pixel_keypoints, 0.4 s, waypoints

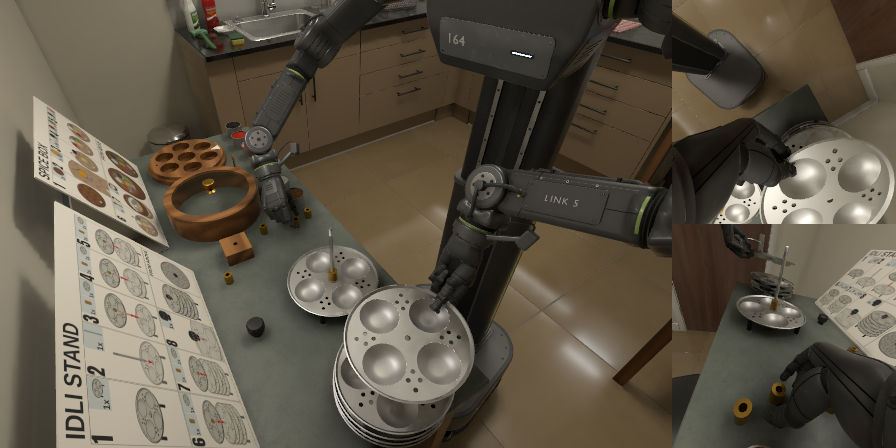R -102 -13 929, 43 68 60, -2 67 -75, 23, tips 13 13 105, 13 62 105, 5 36 62, -9 34 55, -18 33 50. L 161 130 597, -67 72 -20, -31 -51 -81, 0, tips 13 -34 104, 19 -45 105, 4 -43 104, -8 -32 49, -18 -35 43. Base. Camera 632, -2 -75 -67

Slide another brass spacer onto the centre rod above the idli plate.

R433439502460485499458499506t500507500i500494500m500500499l500500500 L644538500599618500600624500t503468482i497516492m500514492r500499500l500500500 B500500500
